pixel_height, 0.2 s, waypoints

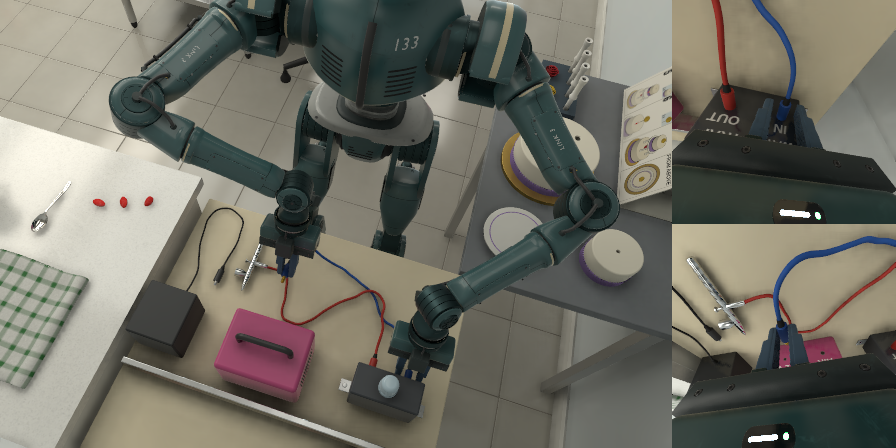R -59 996 436, -10 94 -32, 96 0 -28, 13. L 187 1019 228, -10 94 -32, 95 0 -30, 30. Base. Camera 1071, 4 88 48, 100 -4 0

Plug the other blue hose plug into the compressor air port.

R286268075500500500487 L410370063 B500500500
